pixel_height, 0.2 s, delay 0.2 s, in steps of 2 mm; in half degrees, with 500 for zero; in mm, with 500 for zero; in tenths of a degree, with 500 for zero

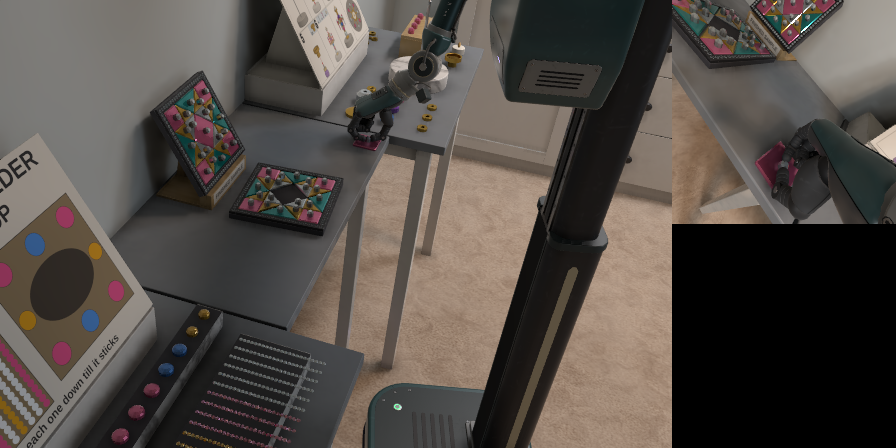R 136 837 1456, -6 100 -1, -99 -6 -10, 2, tips 18 34 105, 19 57 107, 7 44 72, -10 40 64, -21 39 57. Base. Camera 1640, 5 60 80, 100 -8 0

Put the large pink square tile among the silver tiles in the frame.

R366140403500500500498t500503499i500496499m500500495r500500495l501501497 B500500500
